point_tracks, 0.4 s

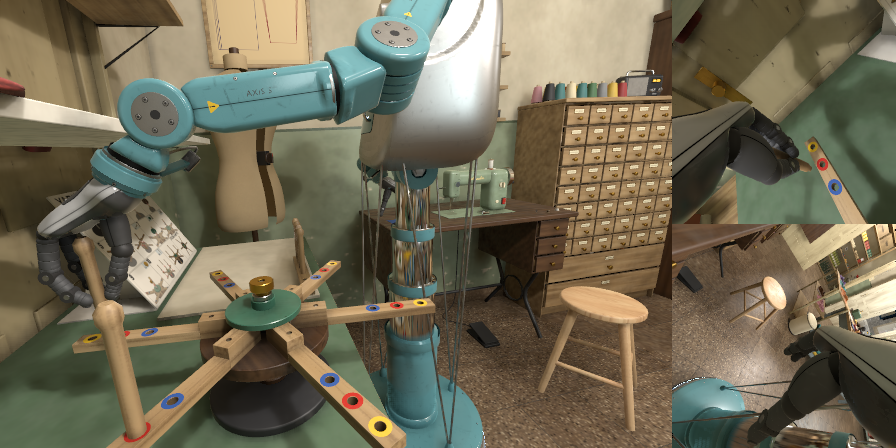R 227 -41 1176, 2 100 -5, 100 -2 2, 96, tips 15 -12 123, 21 106 124, 4 106 125. L -281 80 375, 5 97 23, 98 -9 18, 3, tips 15 -36 124, 23 -51 125, 6 -59 125. Base. Camera 329, -5 -97 -24
0: (394.7, 180.4, 1.181)
1: (380.2, 212.4, 1.174)
2: (411.0, 211.9, 1.177)
3: (0.015, -0.012, 0.123)
4: (0.021, 0.106, 0.124)
5: (0.004, 0.106, 0.125)
10: (75.4, 189.7, 0.347)
11: (110.3, 288.5, 0.377)
12: (88.8, 291.0, 0.373)
13: (0.015, -0.036, 0.124)
14: (0.023, -0.051, 0.125)
15: (0.006, -0.059, 0.125)
base: (0.000, 0.000, 0.000)

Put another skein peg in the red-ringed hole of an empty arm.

10: (83.0, 190.1, 0.358)
11: (114.3, 286.6, 0.387)
12: (96.1, 288.7, 0.383)
13: (0.014, -0.046, 0.121)
14: (0.022, -0.049, 0.124)
15: (0.006, -0.051, 0.122)
